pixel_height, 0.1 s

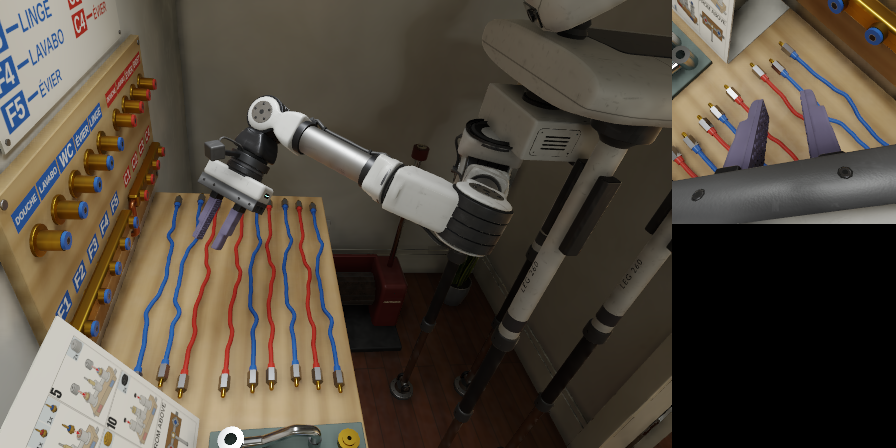R -155 475 564, -38 76 -53, -88 -12 45, 29. Camera 709, 7 60 80, 99 -12 0

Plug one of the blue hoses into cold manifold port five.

R184269187509479500500
